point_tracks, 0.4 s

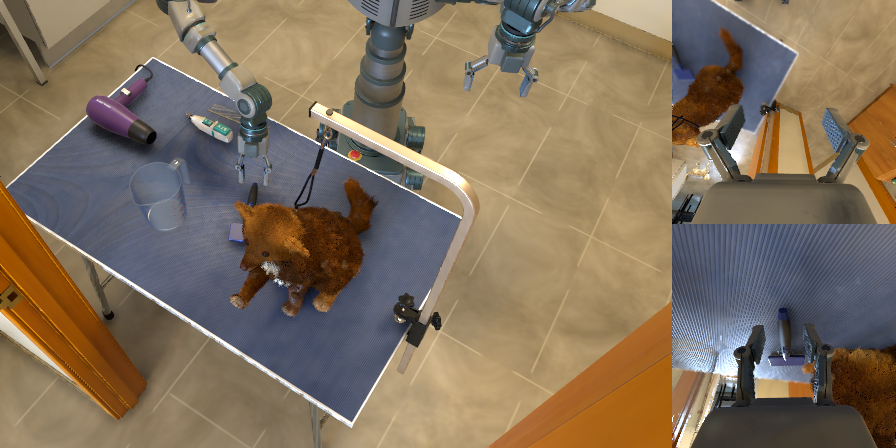R -210 -119 1567, -8 77 63, 100 10 1, 50. L 306 -259 1176, -5 52 86, 99 11 -1, 96. Base. Camera 1334, 5 -52 -85
0: (252.9, 136.4, 1.492)
1: (239.6, 175.4, 1.567)
2: (266.6, 178.1, 1.568)
10: (511.8, 41.0, 1.074)
11: (523.5, 92.1, 1.176)
12: (463.5, 85.7, 1.177)
base: (0.000, 0.000, 0.000)

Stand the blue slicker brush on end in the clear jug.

0: (252.6, 149.2, 1.510)
1: (239.4, 187.3, 1.585)
2: (266.1, 189.9, 1.585)
10: (511.8, 40.6, 1.074)
11: (523.4, 91.8, 1.176)
12: (463.5, 85.4, 1.177)
